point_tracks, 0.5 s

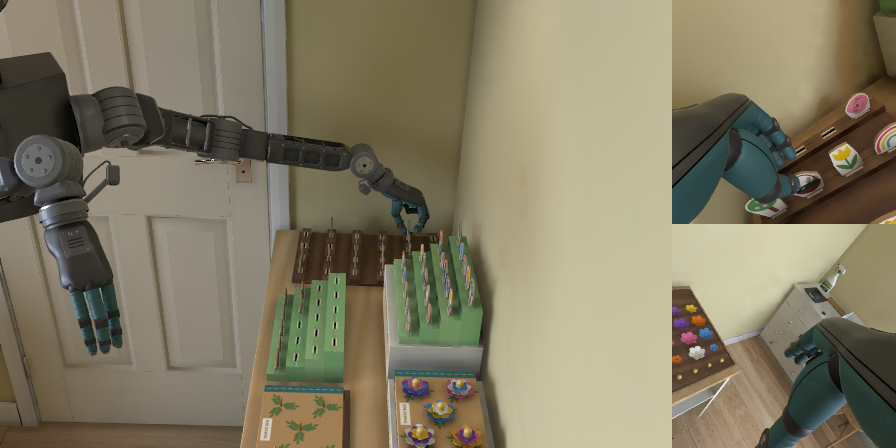R -326 129 1091, -1 85 53, 48 47 -74, 96, tips 15 -12 123, 21 106 124, 4 106 125, -13 107 122. L 191 10 2012, 11 85 52, -99 7 10, 16, tips 15 -32 124, 24 -62 125, 7 -63 126, -10 -40 66. Base. Camera 1151, 1 -85 -53
0: (87.1, 243.5, 1.028)
1: (90.2, 293.4, 1.134)
2: (111.4, 339.8, 1.048)
3: (0.015, -0.012, 0.123)
4: (0.021, 0.106, 0.124)
5: (0.004, 0.106, 0.125)
6: (-0.013, 0.107, 0.122)
10: (406.4, 186.0, 1.950)
11: (402.5, 227.4, 2.014)
12: (416.4, 226.4, 2.010)
13: (0.015, -0.032, 0.124)
14: (0.024, -0.062, 0.125)
15: (0.007, -0.063, 0.126)
16: (-0.010, -0.040, 0.066)
base: (0.000, 0.000, 0.000)

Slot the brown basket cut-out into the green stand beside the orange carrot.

0: (86.9, 243.7, 1.028)
1: (90.0, 293.6, 1.135)
2: (111.3, 340.1, 1.048)
10: (405.3, 196.8, 1.965)
11: (403.8, 237.1, 2.029)
12: (412.6, 236.5, 2.027)
13: (0.015, -0.039, 0.124)
14: (0.024, -0.054, 0.126)
15: (0.007, -0.053, 0.125)
